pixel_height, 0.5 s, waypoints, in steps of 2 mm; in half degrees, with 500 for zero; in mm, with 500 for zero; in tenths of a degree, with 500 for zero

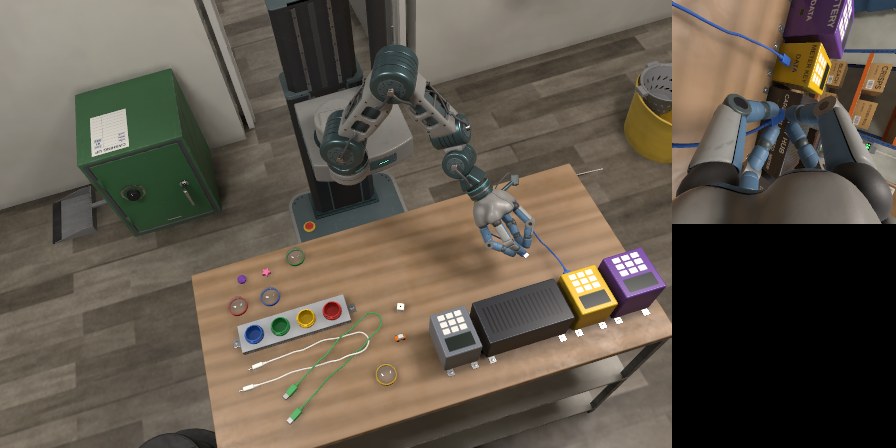R 305 1279 700, 53 60 -60, -24 -57 -79, 20, tips 0 -22 156, 16 0 154, 0 17 155, -22 0 156. Base. Camera 2186, -10 84 53, 99 12 0

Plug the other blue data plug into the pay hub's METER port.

R478262439500540501483t500504498i497500498m500497498r508498497 B500500500
